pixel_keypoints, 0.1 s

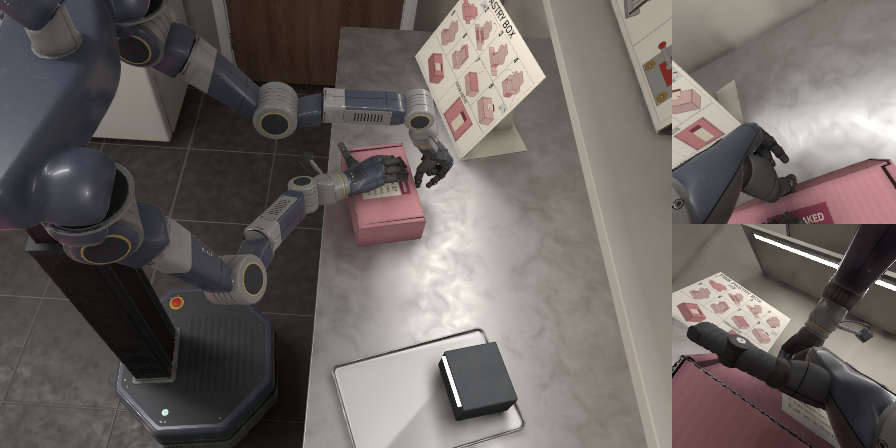R 130 -116 1360, 65 13 75, 66 -58 -47, 54, tips 123 11 37, 21 80 126, 7 80 123, -12 81 121, -27 83 109. L 216 -99 1361, -31 66 69, -89 5 -45, 9, tips 15 -30 125, 15 -63 126, 7 -44 74, -10 -40 66, -21 -39 59. Base. Camera 1130, 2 -55 -83

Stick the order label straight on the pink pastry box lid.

R519408484540437484559412487t500500500i500500498m499497501r500500500l500500500 L613377494584433491599433497t500516500i500484500m500500500r500500500l500500500 B500500500
